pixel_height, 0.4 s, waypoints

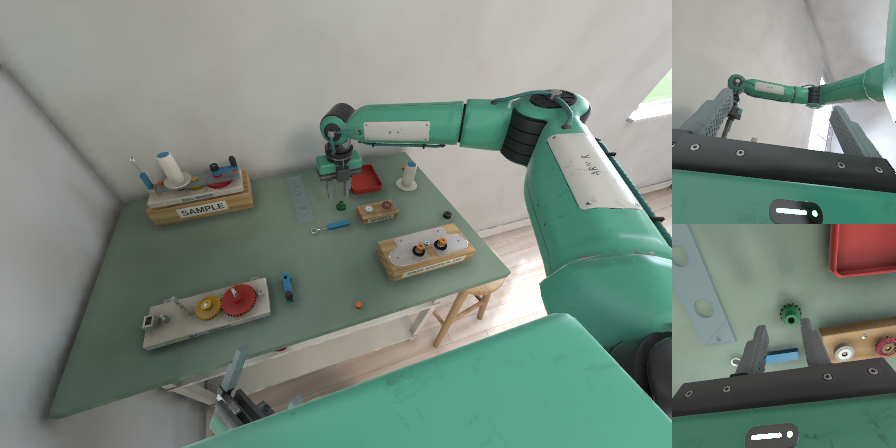R 7 485 552, 0 100 1, 96 0 30, 37. L -107 448 83, 36 -70 61, 80 -11 -59, 110. Base. Head -17 48. Camera 544, 0 75 67, 100 0 0

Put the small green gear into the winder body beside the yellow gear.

R340198038 L265378097 B500500500 E501500
